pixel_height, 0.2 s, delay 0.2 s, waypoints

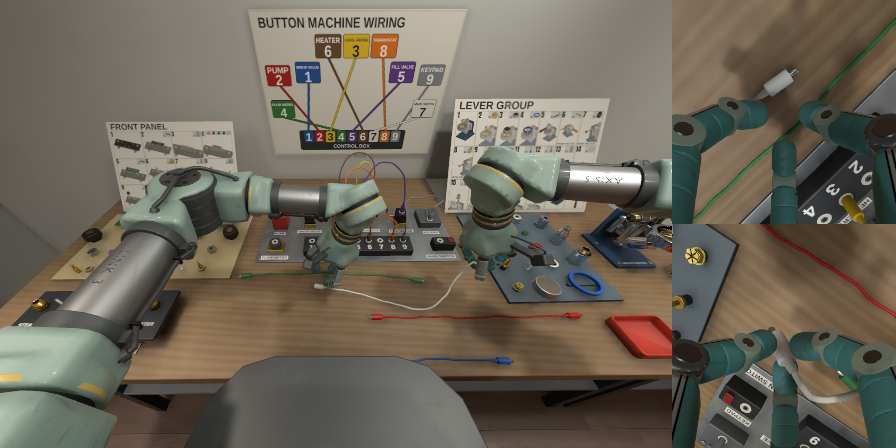R 315 419 314, 29 96 1, -96 29 -1, 10, tips 0 -14 145, 10 7 145, -11 7 145. L -25 487 353, -28 96 7, -93 -29 22, 25, tips 0 20 147, 18 -10 146, -18 -10 146. Base. Head 0 42. Camera 549, 0 68 73, 100 0 0

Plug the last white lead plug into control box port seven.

R481267129500500500490t500501500i489498495m511497494 L323283025500500500499i500500500m500500500 B500500499 E500500
